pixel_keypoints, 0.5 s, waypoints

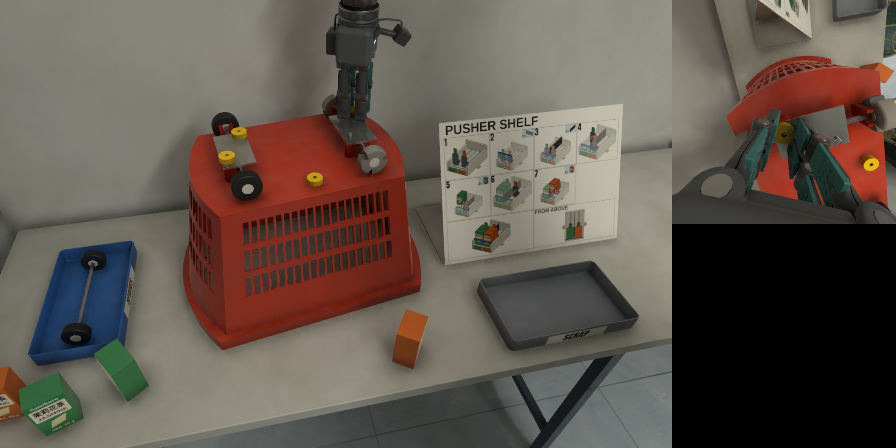R 33 -213 826, -2 73 69, -23 67 -71, 22. Base. Camera 746, 1 -73 -68

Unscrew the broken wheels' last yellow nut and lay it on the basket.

R520222501510317493525328509 B500500500
